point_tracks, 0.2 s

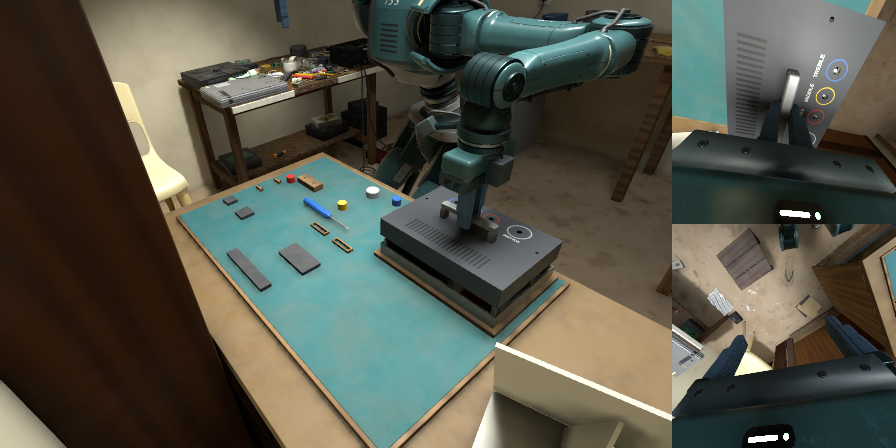R -156 -594 1137, 6 81 58, 24 55 -80, 110. L 208 -10 612, 5 81 58, 78 -39 48, 13. Base. Camera 477, -6 -81 -58
0: (275.2, -29.5, 1.067)
1: (278.7, 16.5, 1.189)
2: (284.6, 22.6, 1.085)
10: (479.8, 145.4, 0.543)
11: (474.0, 212.3, 0.620)
12: (460.9, 220.5, 0.604)
base: (0.000, 0.000, 0.000)

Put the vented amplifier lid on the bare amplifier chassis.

0: (275.3, -29.5, 1.067)
1: (278.7, 16.5, 1.189)
2: (284.6, 22.5, 1.085)
10: (478.8, 148.4, 0.544)
11: (471.1, 216.0, 0.619)
12: (463.1, 221.0, 0.610)
